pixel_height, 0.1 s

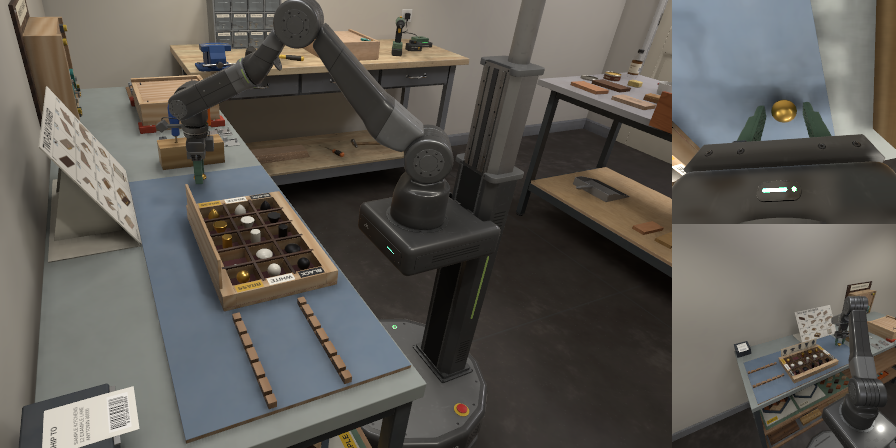R -351 625 1259, 0 100 0, -18 0 98, 52. Base. Camera 660, 3 52 85, 100 -6 0

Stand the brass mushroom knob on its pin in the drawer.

R199174035500500500460 B500500500
